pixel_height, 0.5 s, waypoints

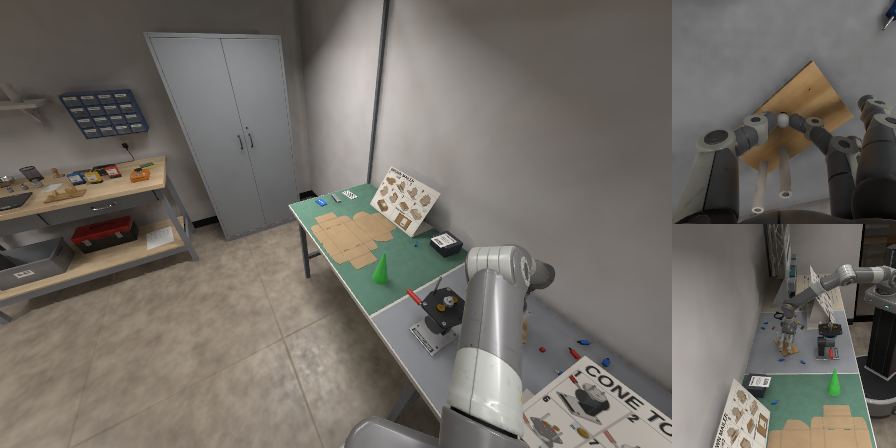R 644 856 490, -1 100 4, -16 -4 99, 12, tips 0 -20 175, 30 99 175, 0 15 177, -30 99 174. Base. Camera 903, 0 62 79, 100 0 0

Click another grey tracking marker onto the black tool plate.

R492307095500494500489t500522489i500496501m500468483r500496502 B500500500
